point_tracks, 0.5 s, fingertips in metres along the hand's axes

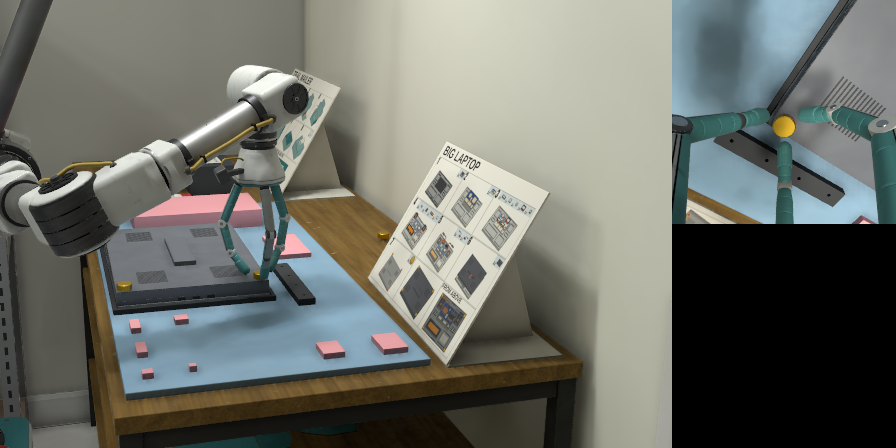R -125 73 1573, -1 96 26, -35 -25 90, 33, tips 0 -23 199, 20 11 199, -20 12 200. Base. Camera 553, 1 -96 -27
0: (258.1, 196.2, 1.542)
1: (263.5, 272.0, 1.549)
2: (254.5, 262.5, 1.597)
3 thumb: (0.000, -0.023, 0.199)
4 index: (0.020, 0.011, 0.199)
5 middle: (-0.020, 0.012, 0.200)
base: (0.000, 0.000, 0.000)

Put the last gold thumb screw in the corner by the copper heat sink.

0: (274.4, 181.6, 1.578)
1: (282.7, 255.3, 1.588)
2: (267.2, 247.2, 1.631)
